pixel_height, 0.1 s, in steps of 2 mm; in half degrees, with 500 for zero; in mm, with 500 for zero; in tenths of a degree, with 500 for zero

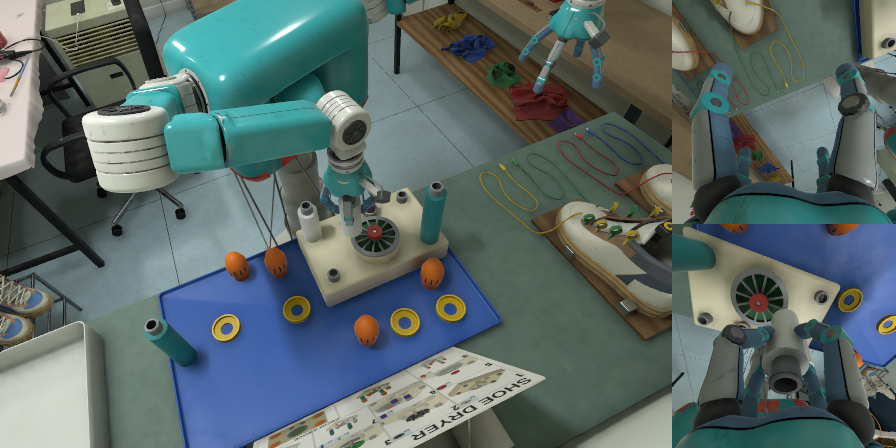R -29 615 500, 0 100 1, -100 0 7, 32, tips 0 -22 122, 24 0 122, 0 24 122, -22 0 122. L 381 486 708, 0 100 0, -71 0 -70, 126, tips 0 73 123, 73 0 123, 0 -73 123, -73 0 123. Base. Camera 1631, -7 80 60, 100 9 0

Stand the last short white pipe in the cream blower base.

R366190510500500500485t500530480i459500469m500459469r539500470 L558068572 B500500500
